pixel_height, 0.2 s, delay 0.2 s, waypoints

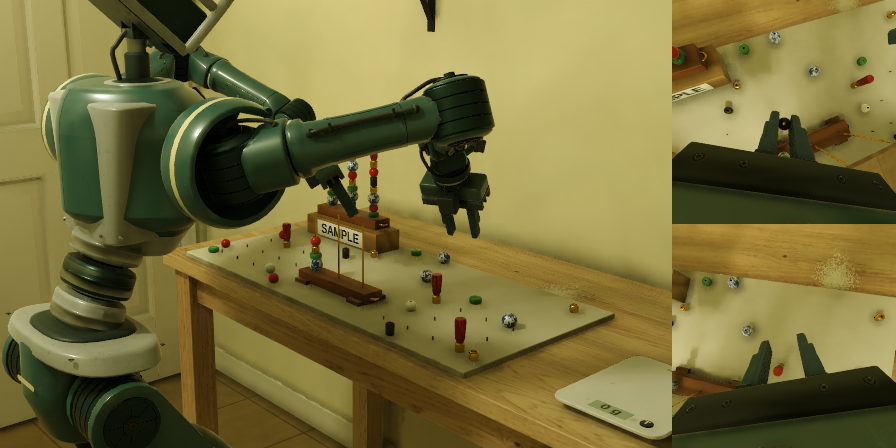R 228 445 1589, 24 87 44, 88 0 -47, 36. L 26 441 1727, 50 86 6, 11 0 -99, 15. Base. Camera 590, 0 26 96, 100 1 0

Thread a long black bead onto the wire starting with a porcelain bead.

R521250115500494499500 L324200169500499500496 B500500500
